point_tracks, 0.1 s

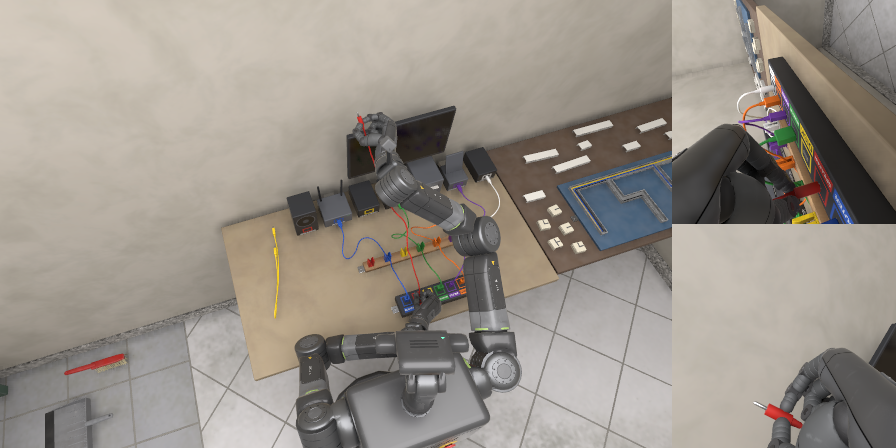R 58 -253 1099, -72 -47 50, 67 -67 33, 0, tips 18 35 106, 19 55 108, 7 45 64, -10 42 57, -22 41 52. L 274 232 1453, -23 -46 86, -95 29 -10, 0, tips 14 -39 124, 17 -54 126, 7 -44 65, -10 -40 58, -21 -40 53. Base. Camera 1461, -4 -48 -88
0: (397.0, 139.3, 1.039)
1: (355.9, 123.5, 1.096)
2: (361.2, 118.6, 1.103)
3: (0.018, 0.035, 0.106)
4: (0.019, 0.055, 0.108)
5: (0.007, 0.045, 0.064)
6: (-0.010, 0.042, 0.057)
7: (-0.022, 0.041, 0.052)
10: (434.3, 317.3, 1.350)
11: (415.9, 294.7, 1.452)
12: (421.6, 292.8, 1.454)
13: (0.014, -0.039, 0.124)
14: (0.017, -0.054, 0.126)
15: (0.007, -0.044, 0.065)
16: (-0.010, -0.040, 0.058)
17: (-0.021, -0.040, 0.053)
base: (0.000, 0.000, 0.000)

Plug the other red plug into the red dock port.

0: (397.0, 139.2, 1.039)
1: (355.9, 123.3, 1.096)
2: (361.2, 118.5, 1.103)
3: (0.019, 0.038, 0.104)
4: (0.020, 0.051, 0.105)
7: (-0.021, 0.041, 0.052)
10: (433.1, 318.0, 1.358)
11: (414.6, 295.7, 1.460)
12: (420.3, 293.9, 1.462)
13: (0.019, -0.066, 0.111)
14: (0.023, -0.022, 0.110)
15: (0.007, -0.045, 0.063)
16: (-0.010, -0.041, 0.056)
17: (-0.021, -0.041, 0.052)
